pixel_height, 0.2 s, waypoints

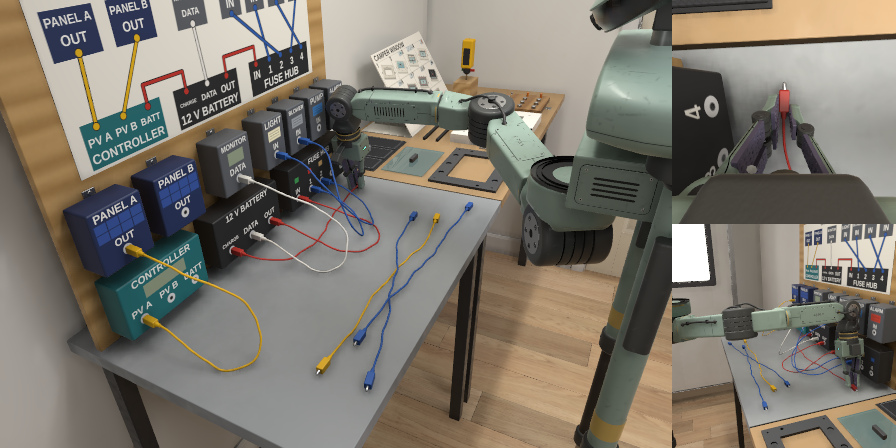R 22 625 1289, 11 98 19, 84 1 -54, 12. Base. Camera 648, -3 51 86, 100 6 0

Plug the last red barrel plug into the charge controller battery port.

R357177033499500499488 B499500500
